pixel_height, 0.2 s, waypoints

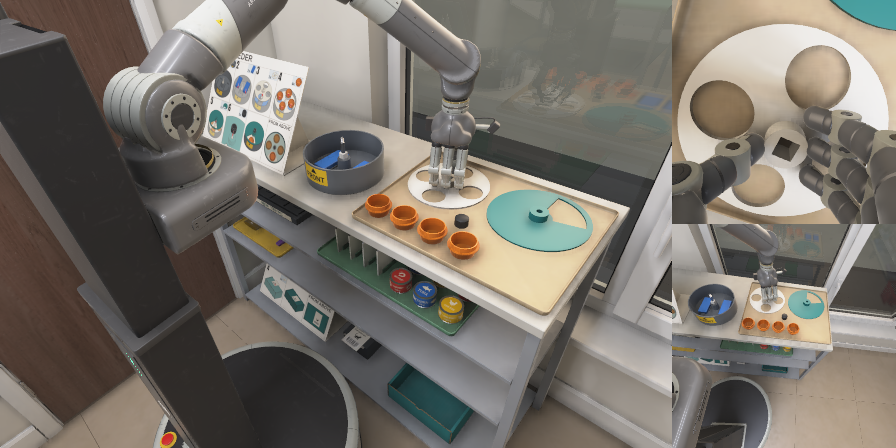R 233 614 922, -1 100 -3, -35 -3 -94, 35, tips 0 -29 176, 30 25 178, 0 30 178, -30 26 177. Base. Camera 649, -6 63 78, 100 9 0

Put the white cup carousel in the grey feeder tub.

R448173038500499501484t500522491i500489496m500485495r500490497 B500500500
